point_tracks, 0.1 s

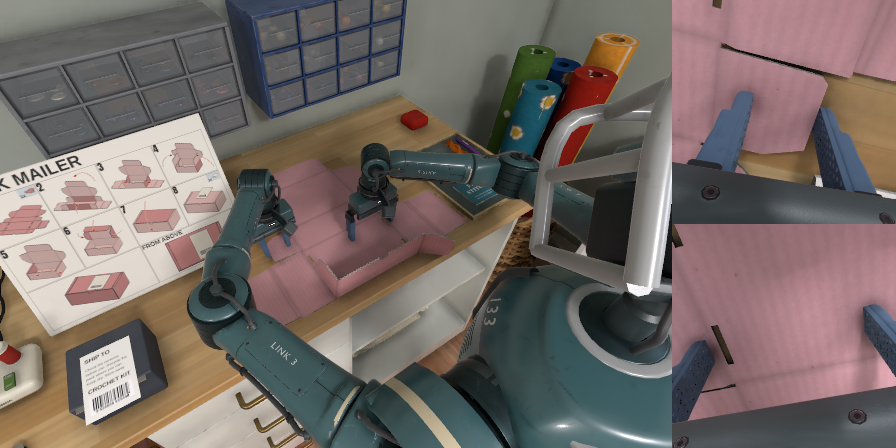R 90 5 933, 3 67 74, -85 41 -34, 110. L -145 55 891, 8 65 75, -84 45 -31, 45. Base. Camera 706, -4 -68 -73
0: (372.2, 190.7, 0.844)
1: (390.1, 215.0, 0.955)
2: (349.0, 235.7, 0.911)
10: (265.0, 212.6, 0.801)
11: (264.0, 251.8, 0.881)
12: (287.5, 239.4, 0.901)
base: (0.000, 0.000, 0.000)

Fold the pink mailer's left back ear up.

0: (372.4, 195.8, 0.857)
1: (389.8, 219.8, 0.967)
2: (349.5, 240.3, 0.922)
10: (268.6, 202.9, 0.790)
11: (268.3, 243.3, 0.871)
12: (291.5, 230.9, 0.889)
